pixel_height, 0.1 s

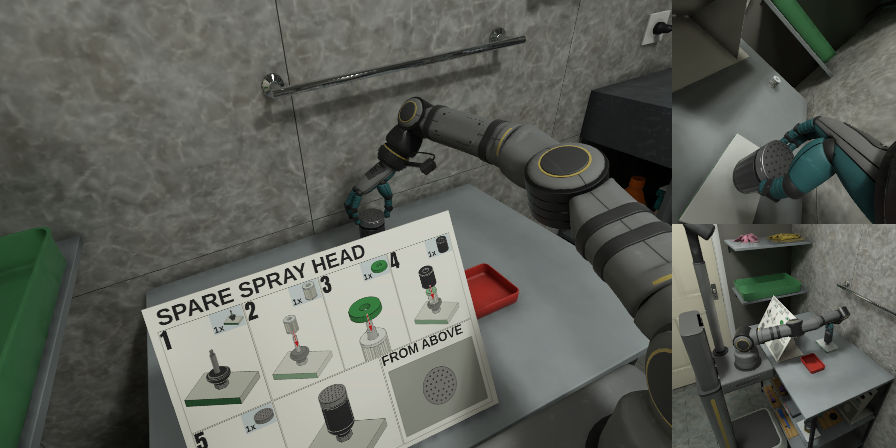R 29 444 689, 0 100 0, -98 0 -18, 51, tips 13 8 105, 18 71 105, 3 72 105. Base. Camera 575, -6 55 83, 99 10 0

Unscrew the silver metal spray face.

R370215131500513500505t500496500i500503500m500503500 B500500500
